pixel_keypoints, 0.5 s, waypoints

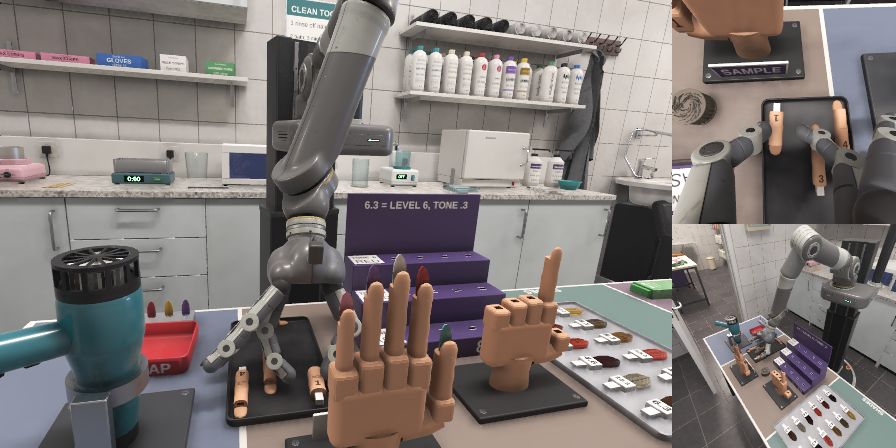R -39 192 514, 3 96 -28, -99 -1 -15, 32, tips 0 -29 176, 30 122 159, 0 26 178, -30 123 159. Camera 342, 5 -97 -22

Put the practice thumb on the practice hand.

R461578502482706502440710501t500501500i500503497m500500500r500502498
